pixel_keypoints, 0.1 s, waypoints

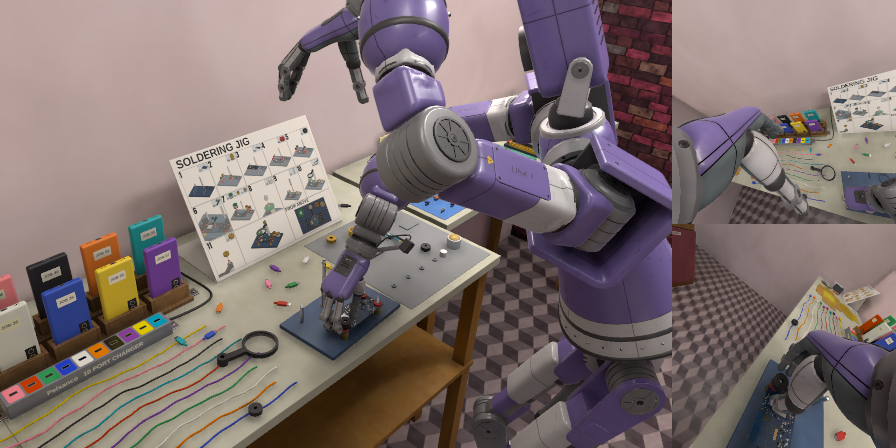R 17 193 1265, -3 85 52, -65 38 -66, 38, tips 15 21 124, 24 73 125, 6 73 125, -10 40 66. L -16 -206 985, -3 85 52, 98 12 -15, 96, tips 15 12 123, 21 -106 124, 4 -106 125, -13 -107 122. Base. Camera 877, 3 -85 -52

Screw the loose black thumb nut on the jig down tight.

R517568500522632498506649501t500500500i500500500m500499499r500500500 L490186500525308500453298500 B500500500
